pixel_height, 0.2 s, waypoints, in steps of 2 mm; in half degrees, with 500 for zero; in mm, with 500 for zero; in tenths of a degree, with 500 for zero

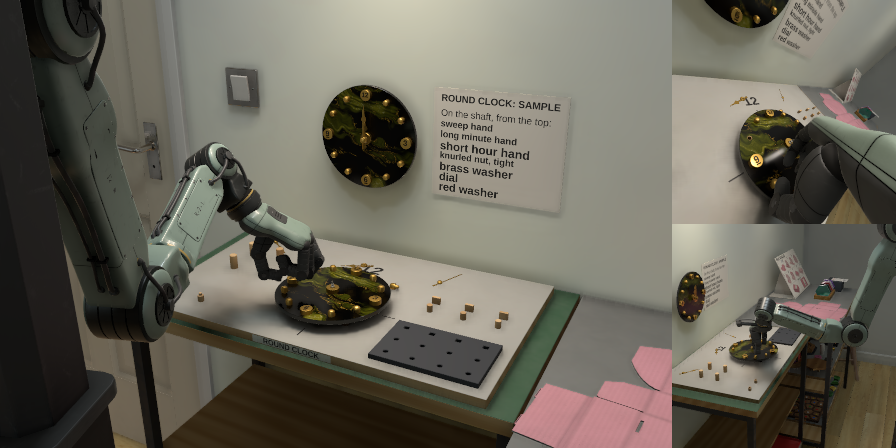R -101 601 1199, -1 100 1, 100 1 -2, 9, tips 22 36 129, 24 77 131, 8 52 89, -13 48 79. Base. Camera 1517, -1 38 93, 100 2 0

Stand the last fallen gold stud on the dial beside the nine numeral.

R297280458504486503501t500500501i500500500m500500500r500500500 B500500500
